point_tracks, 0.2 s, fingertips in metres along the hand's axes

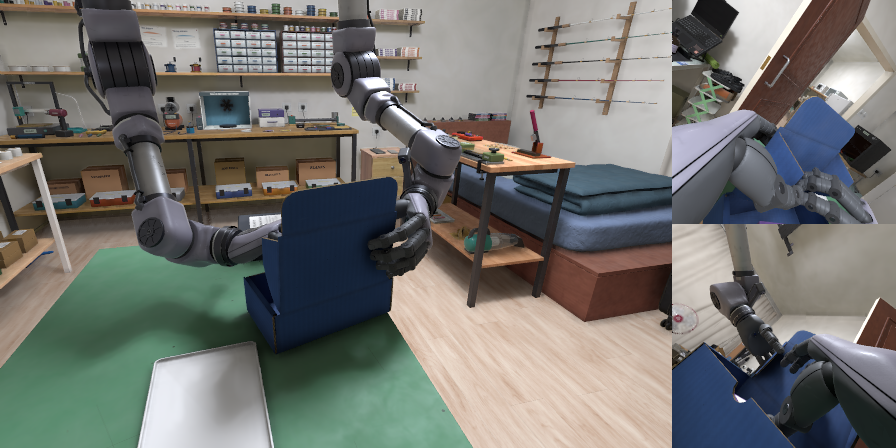R -25 70 574, 79 61 -8, 54 -75 -37, 72, tips 17 9 124, 25 95 126, 5 95 125, -15 96 122, -38 93 108. L 46 24 546, -87 39 -29, -42 -30 85, 47, tips 16 -15 125, 23 -77 126, 5 -77 125, -14 -78 122, -35 -78 109. Base. Camera 358, 0 -93 -36
0: (259.6, 220.8, 0.584)
1: (304.0, 288.0, 0.591)
2: (335.1, 246.3, 0.557)
3 thumb: (0.017, 0.009, 0.124)
4 index: (0.025, 0.095, 0.126)
5 middle: (0.005, 0.095, 0.125)
6 ring: (-0.015, 0.096, 0.122)
7 little: (-0.038, 0.093, 0.108)
10: (430.8, 208.1, 0.581)
11: (355.5, 231.7, 0.574)
12: (378.2, 247.3, 0.517)
13 thumb: (0.016, -0.015, 0.125)
14 index: (0.023, -0.077, 0.126)
15 middle: (0.005, -0.077, 0.125)
16 ring: (-0.014, -0.078, 0.122)
17 little: (-0.035, -0.078, 0.109)
base: (0.000, 0.000, 0.000)

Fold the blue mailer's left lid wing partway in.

0: (259.5, 223.5, 0.588)
1: (300.4, 294.6, 0.600)
2: (338.3, 243.5, 0.557)
3 thumb: (0.018, -0.013, 0.120)
5 middle: (0.005, 0.096, 0.125)
7 little: (-0.038, 0.094, 0.107)
10: (433.0, 208.4, 0.579)
11: (358.1, 232.3, 0.572)
12: (379.6, 247.2, 0.518)
13 thumb: (0.015, -0.015, 0.125)
14 index: (0.023, -0.072, 0.126)
15 middle: (0.005, -0.073, 0.125)
16 ring: (-0.014, -0.074, 0.122)
17 little: (-0.034, -0.074, 0.109)
